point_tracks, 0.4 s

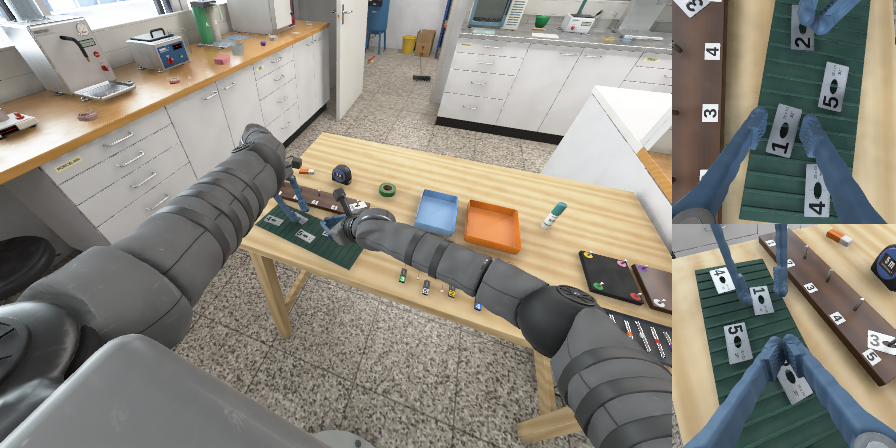R -27 -1 810, -46 -6 89, 71 -63 33, 0. L -120 -37 873, 42 79 45, -51 62 -60, 38. Camera 628, 0 -70 -71
0: (345.9, 225.2, 0.704)
1: (323.8, 224.7, 0.807)
2: (328.6, 220.5, 0.813)
10: (279.2, 179.9, 0.819)
11: (292.7, 217.1, 0.855)
12: (303.3, 206.5, 0.891)

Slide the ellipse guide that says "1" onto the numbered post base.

0: (345.9, 225.2, 0.704)
1: (323.7, 224.7, 0.807)
2: (328.6, 220.5, 0.813)
10: (276.2, 180.4, 0.828)
11: (288.5, 217.2, 0.869)
12: (299.1, 206.7, 0.904)
